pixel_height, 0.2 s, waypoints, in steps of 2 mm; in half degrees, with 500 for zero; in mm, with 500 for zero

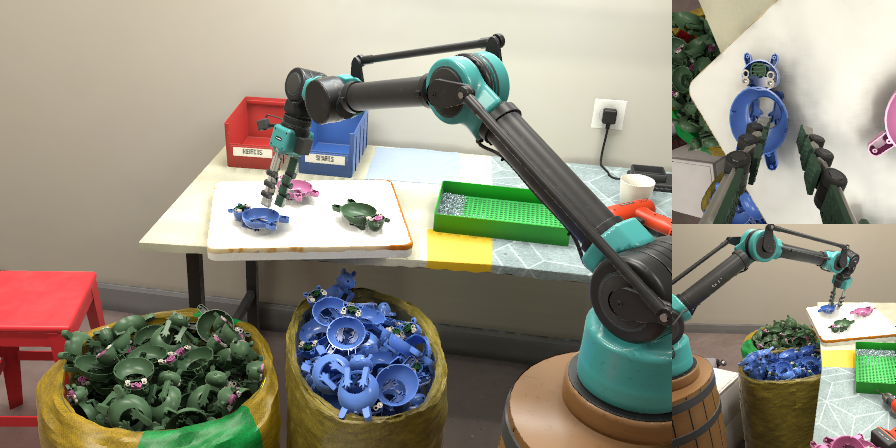R -120 773 1708, -27 95 -18, 63 32 71, 32. Camera 1540, 1 44 90, 100 -2 0

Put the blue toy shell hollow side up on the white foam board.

R276180404500500500540
